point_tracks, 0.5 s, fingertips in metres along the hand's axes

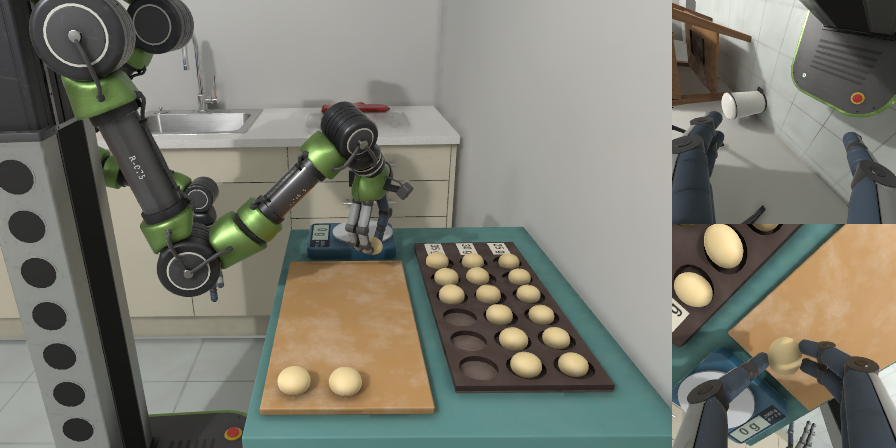R 67 32 1024, 2 93 37, -58 31 -75, 30, tips 0 -24 145, 12 24 146, -12 24 146. L -296 160 1320, 21 93 -29, -22 33 92, 126, tips 0 75 145, 12 -74 147, -12 -74 147. Base. Camera 1351, -2 -93 -38
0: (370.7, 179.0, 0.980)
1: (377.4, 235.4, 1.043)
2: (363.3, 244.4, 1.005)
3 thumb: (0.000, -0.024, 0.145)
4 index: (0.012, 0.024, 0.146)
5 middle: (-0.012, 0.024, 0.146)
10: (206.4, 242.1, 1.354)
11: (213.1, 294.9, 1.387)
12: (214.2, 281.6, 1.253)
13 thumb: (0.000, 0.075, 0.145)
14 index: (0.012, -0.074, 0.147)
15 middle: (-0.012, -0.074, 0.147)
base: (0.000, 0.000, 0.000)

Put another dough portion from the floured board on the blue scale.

0: (362.9, 161.7, 1.098)
1: (367.1, 214.2, 1.157)
2: (359.0, 219.4, 1.130)
3 thumb: (0.000, -0.017, 0.144)
4 index: (0.012, 0.017, 0.144)
5 middle: (-0.012, 0.017, 0.144)
10: (206.5, 242.1, 1.354)
11: (213.1, 294.9, 1.387)
12: (214.2, 281.6, 1.253)
